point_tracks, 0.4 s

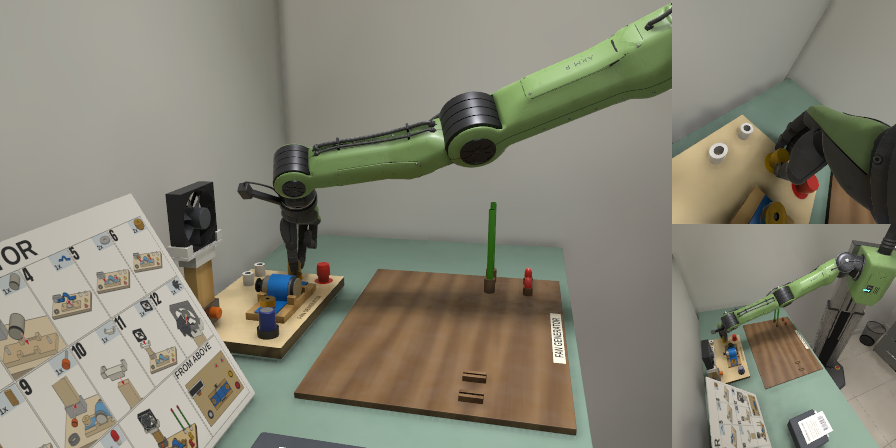R -75 74 1156, -2 96 27, 10 -27 96, 16, tips 13 31 124, 24 62 126, 7 60 124, -10 41 57. Base. Camera 428, -3 -96 -27
0: (294.2, 199.8, 1.123)
1: (292.5, 266.1, 1.139)
2: (295.7, 259.7, 1.173)
3: (0.013, 0.031, 0.124)
4: (0.024, 0.062, 0.126)
5: (0.007, 0.060, 0.124)
6: (-0.010, 0.041, 0.057)
base: (0.000, 0.000, 0.000)

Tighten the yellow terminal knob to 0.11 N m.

0: (307.3, 203.0, 1.112)
1: (291.6, 264.3, 1.147)
2: (296.7, 260.9, 1.164)
3: (0.019, 0.049, 0.118)
4: (0.022, 0.050, 0.122)
5: (0.005, 0.054, 0.121)
6: (-0.010, 0.043, 0.056)
